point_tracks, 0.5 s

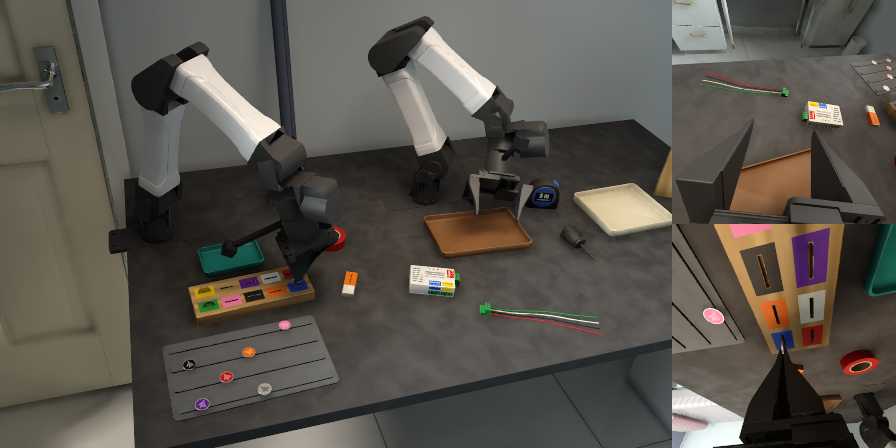R -72 96 1195, 27 70 66, -35 -57 75, 1. L 313 -20 1254, -17 93 -31, -98 -14 10, 75. Camera 853, 3 -79 -61
0: (274.4, 229.9, 1.116)
1: (297.6, 278.7, 1.187)
2: (294.1, 271.4, 1.203)
10: (501.9, 156.8, 1.292)
11: (471.8, 209.1, 1.259)
12: (521.3, 216.1, 1.249)

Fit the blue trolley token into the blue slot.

0: (274.8, 232.1, 1.118)
1: (297.0, 280.2, 1.191)
2: (293.8, 273.3, 1.206)
